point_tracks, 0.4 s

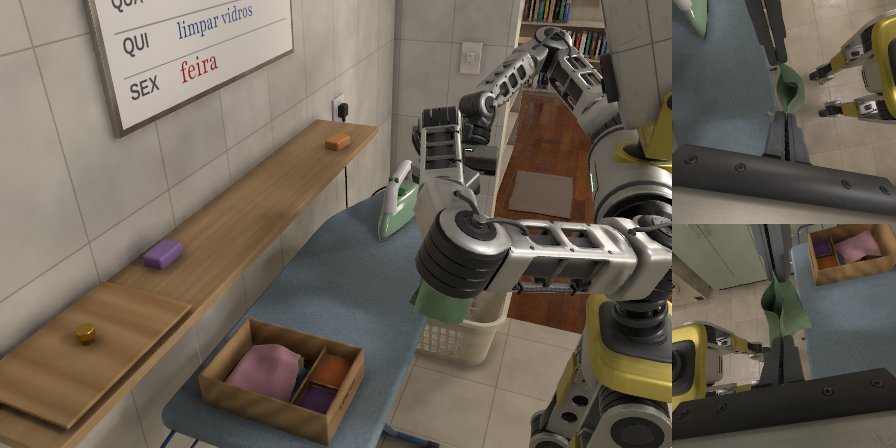R 246 -39 1094, -21 96 -19, -94 -15 30, 2. L 205 -18 1013, 20 63 75, 69 46 -57, 2. Base. Camera 1653, -2 -87 -50
0: (469.6, 146.8, 1.117)
1: (465.4, 204.2, 1.090)
2: (454.0, 202.7, 1.097)
10: (443.1, 166.9, 0.922)
11: (451.7, 215.7, 1.006)
12: (442.0, 210.3, 1.019)
base: (0.000, 0.000, 0.000)

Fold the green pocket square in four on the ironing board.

0: (473.7, 142.0, 1.101)
1: (466.8, 201.6, 1.090)
2: (455.1, 199.4, 1.097)
10: (448.3, 175.3, 0.915)
11: (455.0, 218.5, 1.008)
12: (443.6, 213.8, 1.018)
